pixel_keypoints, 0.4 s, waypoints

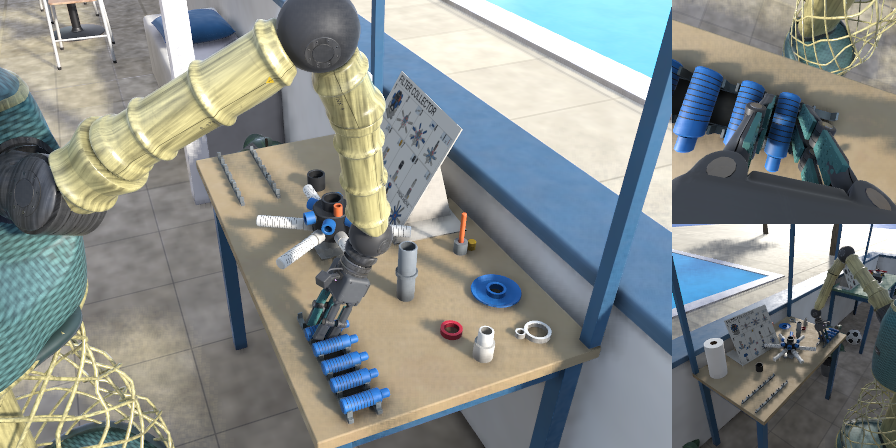R -27 213 1338, -41 83 37, -36 -52 77, 33. Base. Camera 1775, -2 -82 -57

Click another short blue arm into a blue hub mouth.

R510581501488654510485645491 B500500500
